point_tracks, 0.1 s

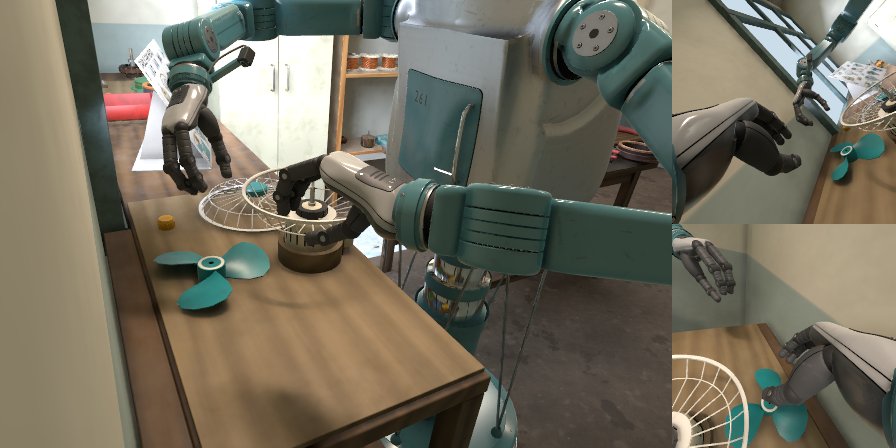R -182 -70 670, 35 90 25, -35 38 -86, 54, tips 15 12 125, 21 81 126, 4 81 125. L -36 -5 514, -63 43 64, 56 83 -1, 28, tips 15 -25 125, 21 -68 125, 4 -69 125. Base. Camera 440, 6 -89 -46
0: (174.8, 95.7, 0.640)
1: (224.5, 168.6, 0.702)
2: (194.9, 183.1, 0.639)
3: (0.015, 0.012, 0.125)
4: (0.021, 0.081, 0.126)
5: (0.004, 0.081, 0.125)
10: (376.6, 163.8, 0.437)
11: (315.0, 236.6, 0.514)
12: (290.9, 201.1, 0.514)
13: (0.015, -0.025, 0.125)
14: (0.021, -0.068, 0.125)
15: (0.004, -0.069, 0.125)
base: (0.000, 0.000, 0.000)

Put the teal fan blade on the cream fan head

0: (165.0, 124.2, 0.650)
1: (215.1, 192.7, 0.715)
2: (190.4, 208.9, 0.648)
4: (0.021, 0.080, 0.126)
10: (376.7, 163.7, 0.437)
11: (315.0, 236.6, 0.514)
12: (290.9, 200.9, 0.514)
15: (0.004, -0.068, 0.125)
